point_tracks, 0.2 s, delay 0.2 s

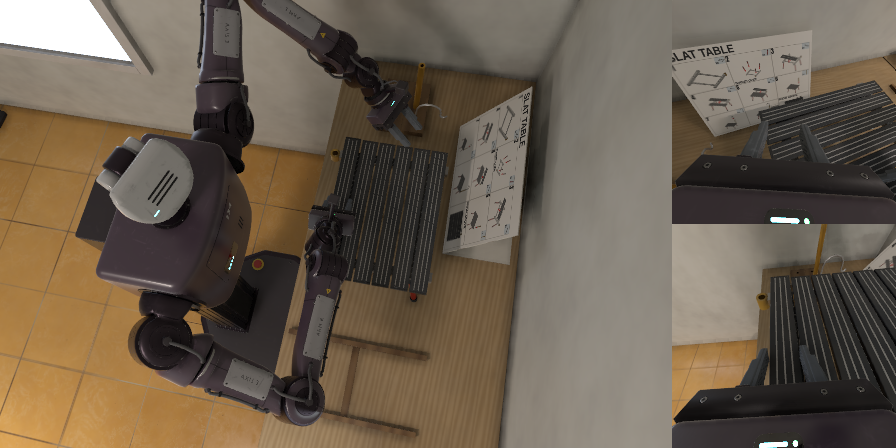R 9 -57 1426, 19 -50 85, 98 16 -12, 44. L 188 -226 1356, 63 59 50, -56 79 -24, 45. Base. Camera 1541, -6 -32 -95
0: (329.2, 224.3, 1.325)
1: (326.4, 199.6, 1.430)
2: (350.2, 203.5, 1.422)
10: (382.1, 99.0, 1.296)
11: (403.2, 142.6, 1.348)
12: (416.8, 123.2, 1.364)
base: (0.000, 0.000, 0.000)

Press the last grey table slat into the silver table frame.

0: (329.2, 223.6, 1.321)
1: (323.8, 198.5, 1.427)
2: (352.8, 203.2, 1.418)
10: (382.2, 99.0, 1.296)
11: (403.2, 142.6, 1.348)
12: (416.8, 123.2, 1.364)
